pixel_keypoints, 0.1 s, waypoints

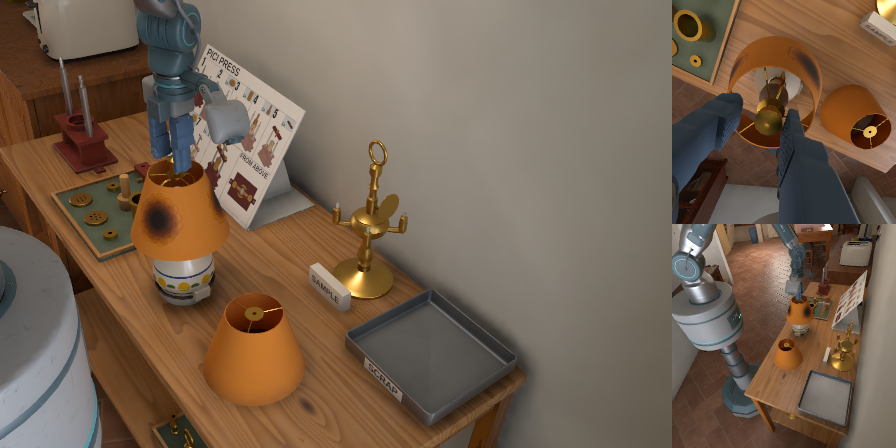R -273 -107 1197, -7 80 59, 75 43 -50, 42. Base. Camera 948, 7 -80 -59

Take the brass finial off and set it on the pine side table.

R332318494341398502333425486 B500499501
